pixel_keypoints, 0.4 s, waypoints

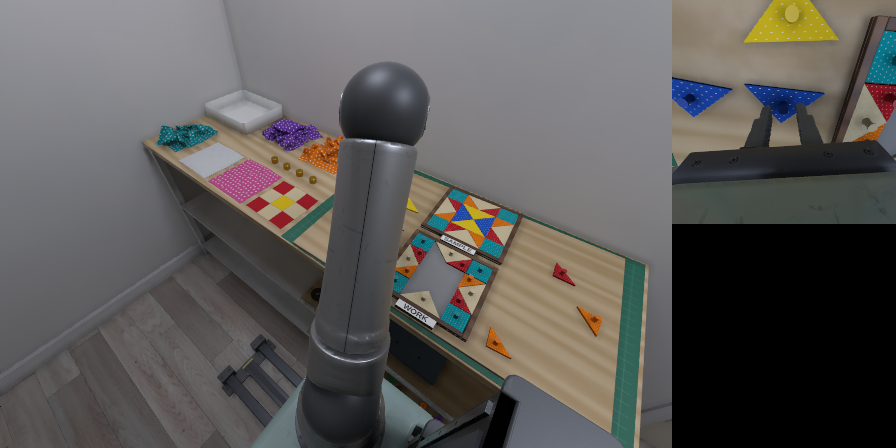R 118 20 833, 0 69 72, 88 34 -33, 30. Base. Camera 1486, 0 -69 -72

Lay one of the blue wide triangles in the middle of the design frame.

R542471518531510516545519516 B500500500
